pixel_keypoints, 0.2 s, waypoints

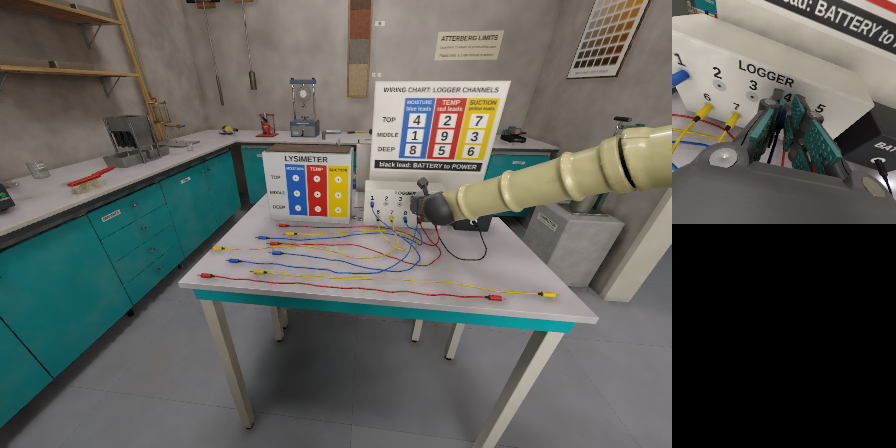R 279 -71 879, 4 -14 99, 100 1 -4, 12. Base. Camera 1318, 0 -88 -47

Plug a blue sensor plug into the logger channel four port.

R589470508577467506582467506 B500500500
